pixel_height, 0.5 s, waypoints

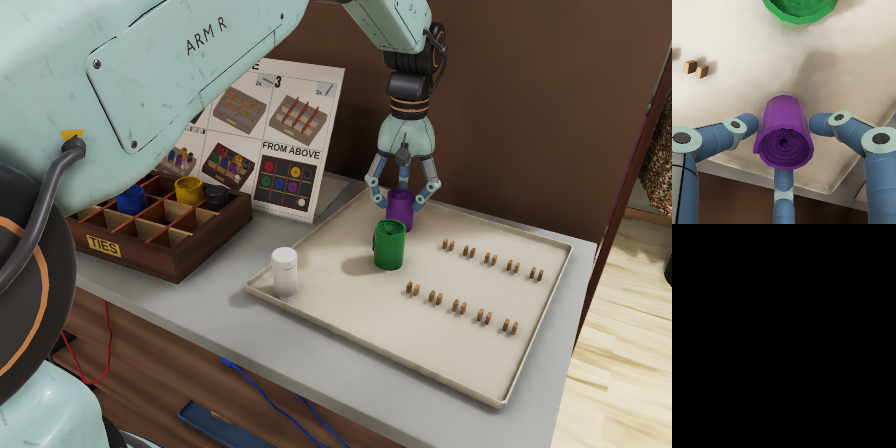R 117 424 763, 0 100 0, -76 0 65, 49, tips 0 -32 146, 28 16 146, -28 16 146. Base. Camera 488, 1 53 85, 100 -1 0

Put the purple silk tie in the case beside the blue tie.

R400196064500500500491t500503500i496498500m504498500 B500500500
